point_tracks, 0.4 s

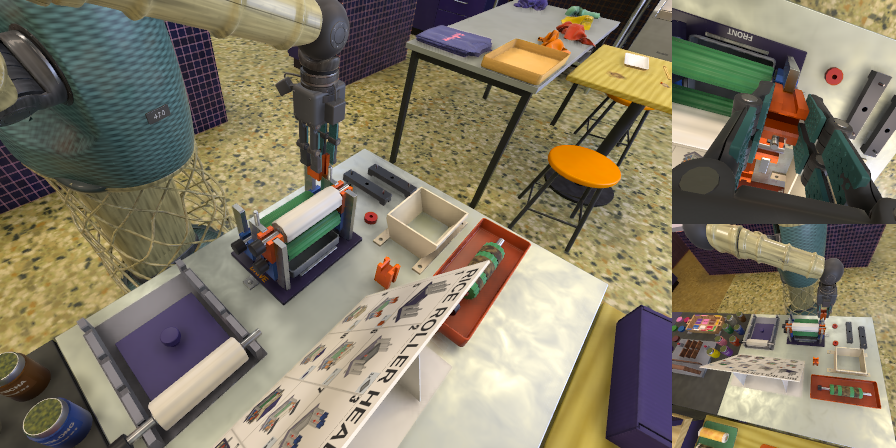R -35 -137 667, -5 68 73, 68 -51 52, 30. Base. Camera 1432, 5 -68 -73
0: (318.3, 97.4, 0.580)
1: (308.6, 159.7, 0.654)
2: (326.2, 149.9, 0.680)
base: (0.000, 0.000, 0.000)

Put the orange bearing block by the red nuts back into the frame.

0: (318.5, 113.3, 0.601)
1: (313.8, 168.7, 0.683)
2: (320.8, 164.6, 0.694)
